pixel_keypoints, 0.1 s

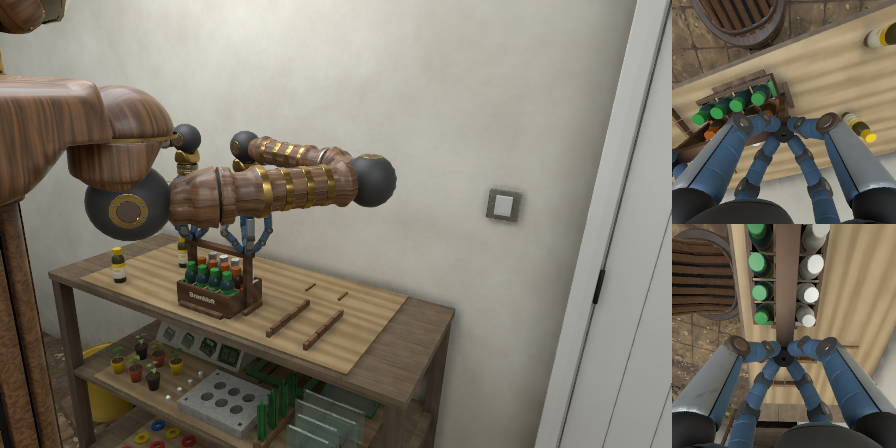R -250 65 1239, -5 95 30, 94 -6 33, 21, tips 0 -21 178, 20 0 178, -1 20 178, -20 -1 178. L -439 26 1328, -5 95 30, -100 -5 -1, 22, tips 0 20 179, 21 0 179, 0 -22 178, -21 0 179. Base. Camera 1497, 5 -95 -30

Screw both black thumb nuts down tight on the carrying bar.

R411471499407532501416532497t500509496i487498493m501488494r514501493 L353453500350511500360511500t500492496i489499494m499509495r509502495 B500500500
